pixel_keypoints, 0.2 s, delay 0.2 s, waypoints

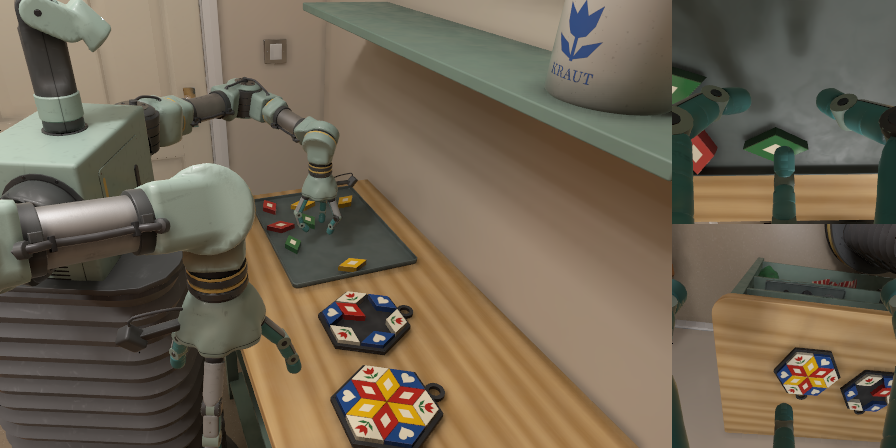R -124 190 582, -4 86 51, 2 -51 86, 142, tips 0 -82 147, 71 41 147, -71 41 147. L -44 2 1330, -3 86 50, 78 34 -52, 55, tips 0 35 146, 31 -18 147, -31 -17 146. Base. Camera 749, 4 -86 -51

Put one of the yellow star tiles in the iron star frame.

R385624499 L473410577486472579461462570i500500500m501500500 B500500499
